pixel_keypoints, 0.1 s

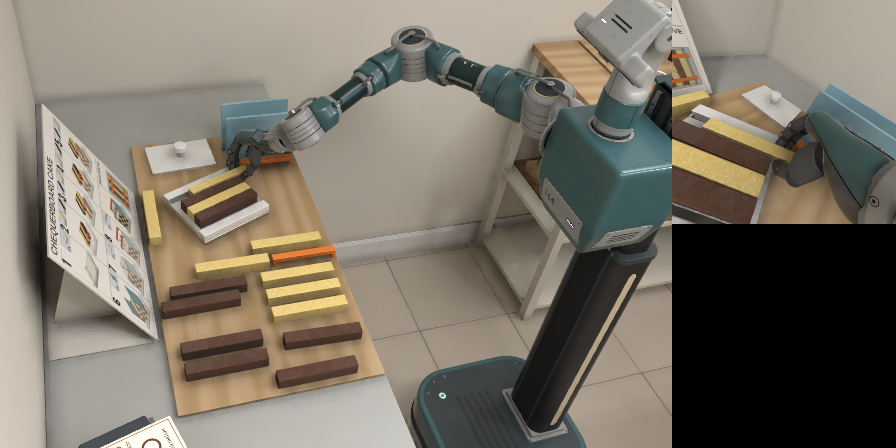R -219 -121 1669, -40 73 55, -61 -66 44, 18, tips 15 30 124, 24 63 125, 7 63 124, -10 42 56, -22 42 51. Base. Camera 1128, 10 -72 -68

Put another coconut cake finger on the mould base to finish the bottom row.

R421356500409428499398411501t500499500i500501500m500501500r500500500l501499500 B500500500
